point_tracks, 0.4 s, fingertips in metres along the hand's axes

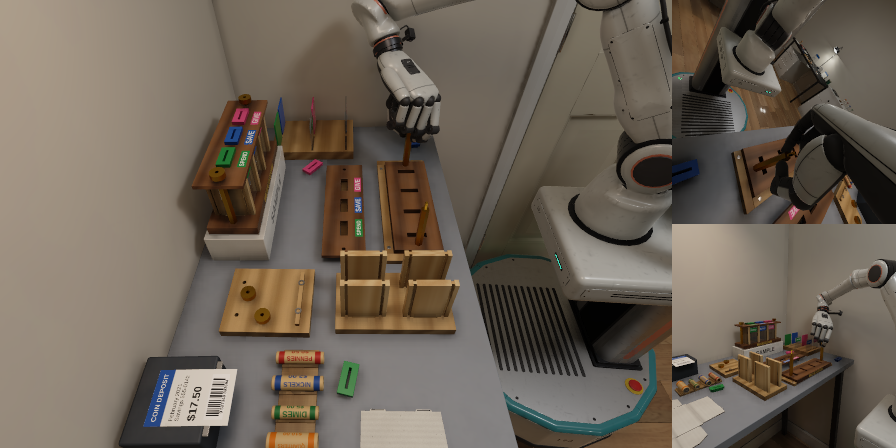R 169 -197 879, -6 81 59, 64 49 -59, 5, tips 25 46 154, 26 81 157, 9 64 89, -14 61 79, -31 59 72. Base. Camera 620, -3 -68 -73
0: (416.3, 88.0, 0.808)
1: (402.5, 137.8, 0.886)
2: (410.5, 141.6, 0.871)
3 thumb: (0.025, 0.046, 0.154)
4 index: (0.026, 0.081, 0.157)
5 middle: (0.009, 0.064, 0.089)
6 ring: (-0.014, 0.061, 0.079)
7 little: (-0.031, 0.059, 0.072)
base: (0.000, 0.000, 0.000)

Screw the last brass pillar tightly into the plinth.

0: (416.0, 88.0, 0.808)
1: (401.2, 138.3, 0.885)
2: (414.3, 141.2, 0.873)
3 thumb: (0.025, 0.043, 0.154)
4 index: (0.025, 0.091, 0.157)
5 middle: (0.009, 0.063, 0.102)
6 ring: (-0.014, 0.056, 0.089)
7 little: (-0.030, 0.057, 0.078)
